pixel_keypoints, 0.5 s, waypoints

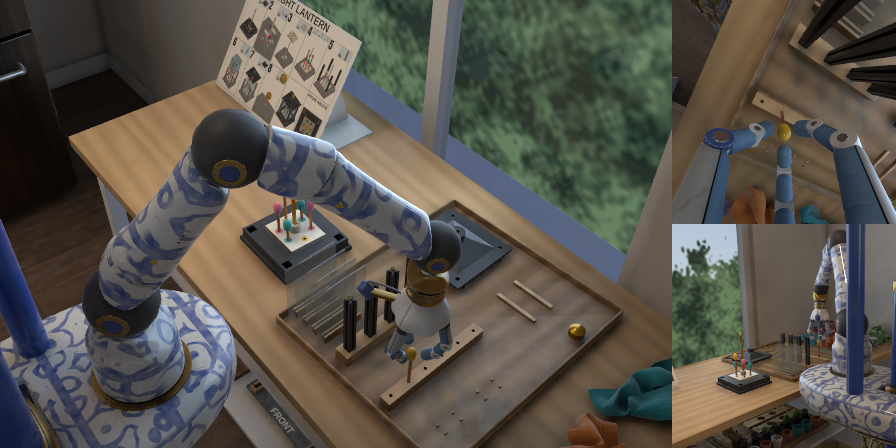R 125 203 1267, -5 68 73, 75 -46 48, 28, tips 0 -22 146, 19 11 147, -19 11 147. Base. Camera 1135, 0 -73 -68

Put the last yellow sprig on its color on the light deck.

R584623504566698506582678502t500504501i495497500m505497500 B500500500
